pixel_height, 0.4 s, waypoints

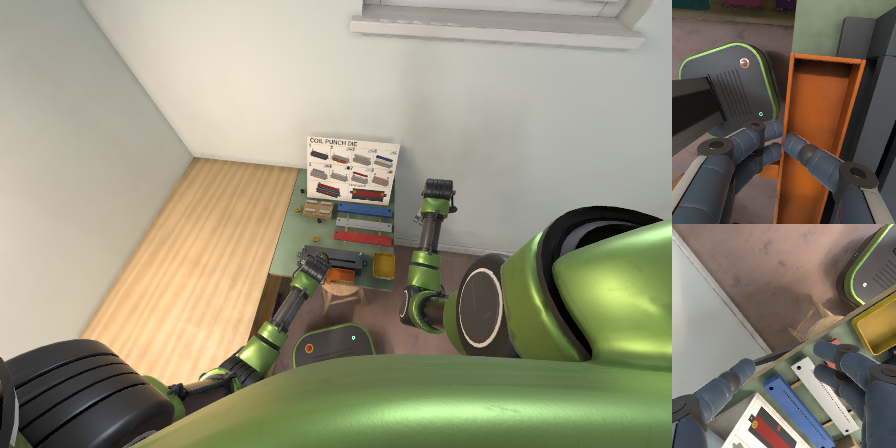R 352 764 480, 0 100 0, -61 0 -79, 52, tips 0 -35 145, 12 34 147, -12 34 147. L -62 915 273, -1 99 -11, 14 11 98, 0, tips 0 7 144, 12 -7 146, -12 -7 146. Base. Head -12 60. Camera 951, 0 87 50, 100 0 0

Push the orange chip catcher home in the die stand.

R423214187500500500501t500500500i500500500m500500500 L320275032497500497501t500476485i500524487m500524486 B500500500
